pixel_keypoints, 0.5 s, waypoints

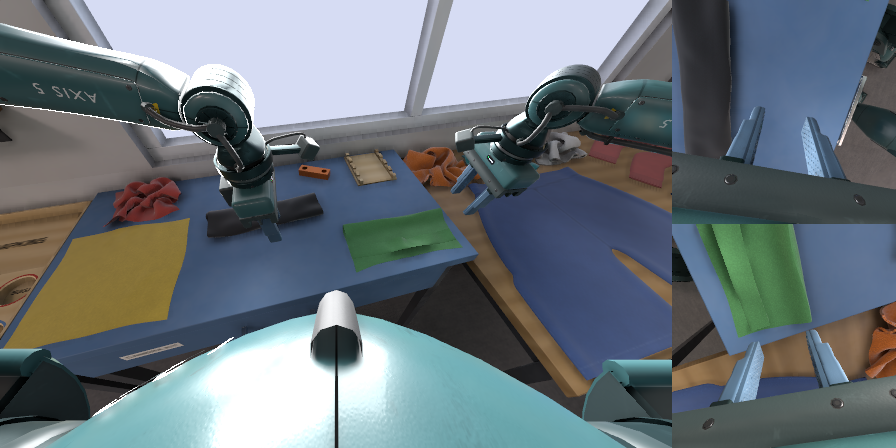R 266 -52 463, -11 53 84, -20 -84 50, 45. L -111 1 400, 3 58 81, 20 79 -58, 40. Base. Head 0 49. Camera 1210, 0 -66 -75

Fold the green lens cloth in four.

R656386536623477515616439531 L442419565452517538460476547 B500500500
